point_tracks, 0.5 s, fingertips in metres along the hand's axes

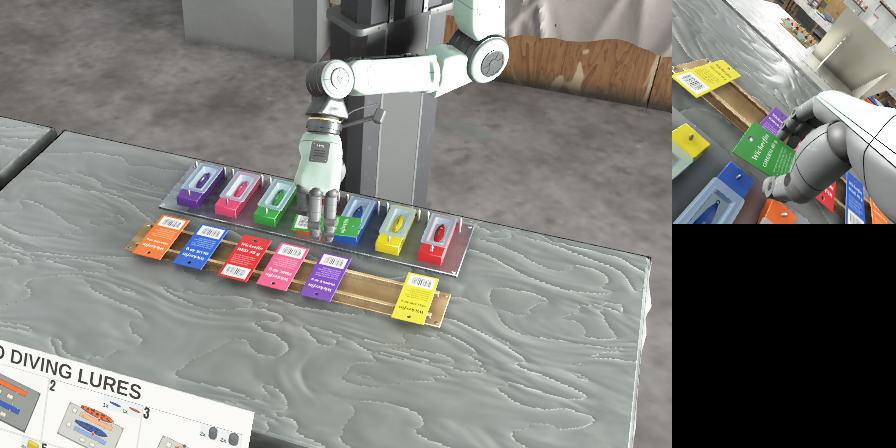R -18 -5 1674, -2 80 59, -17 58 -79, 55, tips 20 17 149, 31 92 150, 8 91 150, -14 48 75. Base. Camera 1113, 2 -78 -62
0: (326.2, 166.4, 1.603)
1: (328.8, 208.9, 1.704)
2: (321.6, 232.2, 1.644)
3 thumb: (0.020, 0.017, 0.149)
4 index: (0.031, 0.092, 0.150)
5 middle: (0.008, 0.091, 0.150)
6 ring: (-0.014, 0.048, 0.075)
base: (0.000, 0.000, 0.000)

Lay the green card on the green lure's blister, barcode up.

0: (305.6, 150.6, 1.642)
1: (316.3, 197.8, 1.731)
2: (291.8, 209.1, 1.699)
3 thumb: (0.020, 0.020, 0.149)
4 index: (0.031, 0.090, 0.150)
5 middle: (0.008, 0.089, 0.150)
